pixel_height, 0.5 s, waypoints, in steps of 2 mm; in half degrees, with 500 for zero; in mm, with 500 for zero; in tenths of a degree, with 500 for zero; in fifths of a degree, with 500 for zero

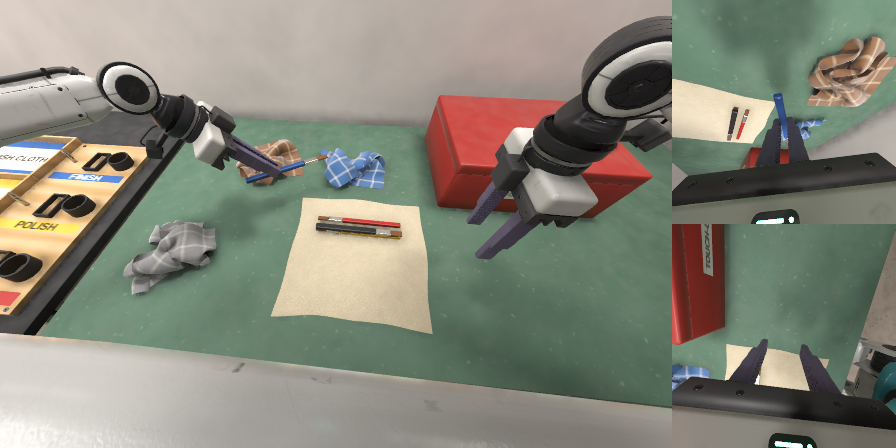R 253 345 224, 0 100 1, -11 1 -99, 60. L -144 360 413, 56 79 26, -43 0 90, 12. Base. Head 6 54. Camera 1268, 0 81 58, 100 0 0

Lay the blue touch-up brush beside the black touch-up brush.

R480234461 L338199440500564500494 B500500500
